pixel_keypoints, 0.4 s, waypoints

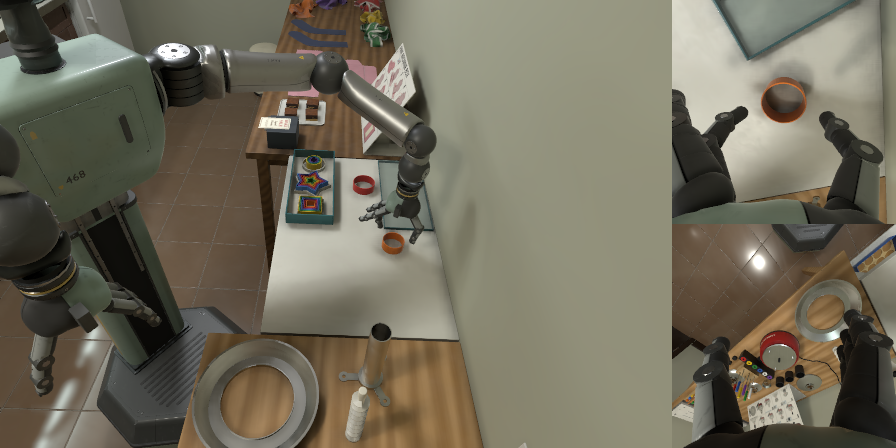R -336 169 574, -5 71 70, 62 -53 58, 126, tips 0 -75 145, 23 74 147, 0 74 147, -23 74 147. L 174 21 1172, -8 69 72, 86 42 -31, 84, tips 0 52 145, 23 -102 129, 0 -50 146, -23 -103 129. Base. Camera 896, 5 -71 -70

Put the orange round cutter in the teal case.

R227603500209736500308627500 L564477520571530520543510516t500495500i500500501m500509500r500500500 B500500500
